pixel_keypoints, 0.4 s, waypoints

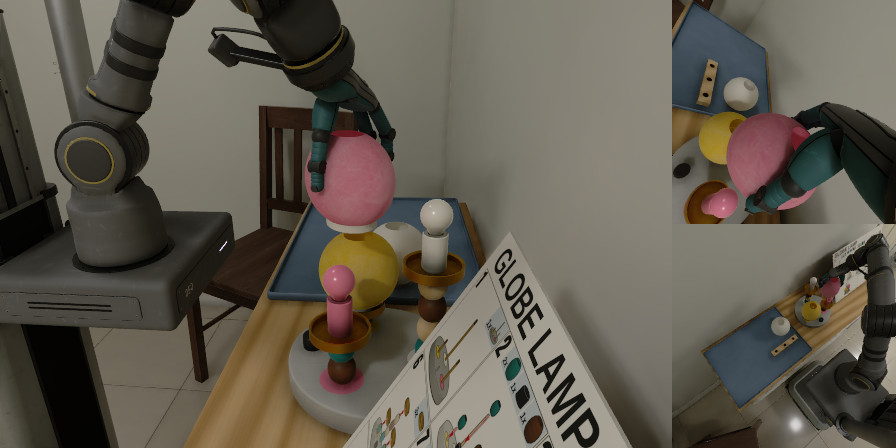R 15 -55 517, 3 93 38, 68 -30 67, 81, tips 12 -9 103, 18 86 105, 4 84 106. Base. Camera 410, -3 -93 -38

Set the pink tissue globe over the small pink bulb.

R498297461474498470527463457t500510503i500492501m500491500 B500500500
